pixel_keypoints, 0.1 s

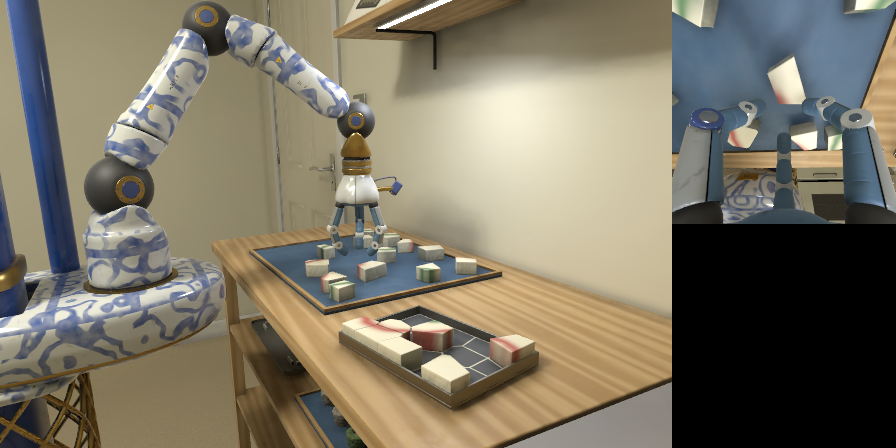R 45 47 965, 2 98 19, -13 19 -97, 45, tips 0 -30 147, 26 15 147, -26 15 147. Base. Camera 310, -4 -98 -19

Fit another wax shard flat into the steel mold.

R522440564523516565524527563t500500500i500500500m500500500 B500500500
